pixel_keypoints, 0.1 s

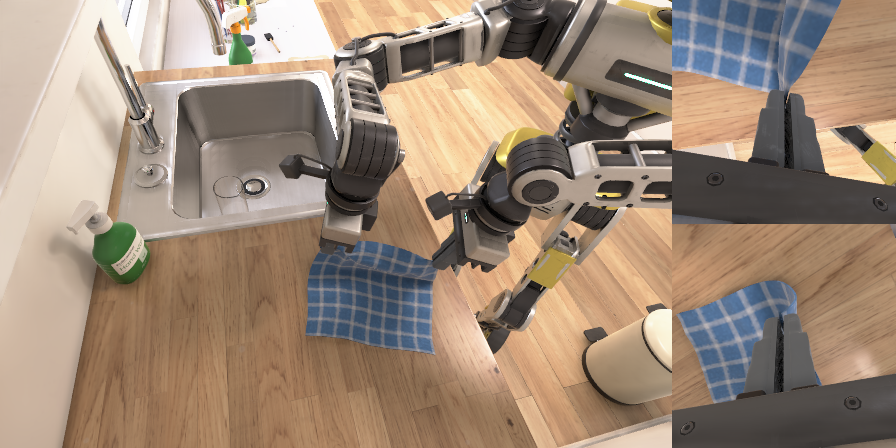R -11 33 569, -22 56 79, 13 -79 60, 3. L 167 57 563, -29 55 78, 12 -79 60, 3. Camera 1471, 5 -60 -80

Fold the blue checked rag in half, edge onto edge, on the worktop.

R509471471489552472491530478 L652502472603554479605577473
